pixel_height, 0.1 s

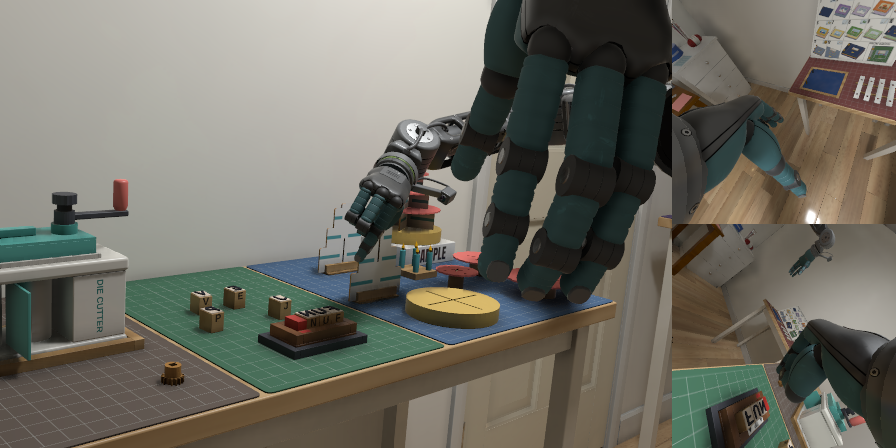R 48 230 1028, -43 83 -36, -2 -41 -91, 0, tips 21 44 81, 17 48 125, 6 44 74, -10 40 66. L 74 52 361, -24 95 21, -2 -22 97, 96, tips 15 12 123, 21 -106 124, 4 -106 125, -13 -107 122. Base. Camera 362, 1 18 98, 100 -7 0

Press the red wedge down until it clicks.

R335262118501513478500t501500501i500500500m500500501r500500500 L488200310 B500500500
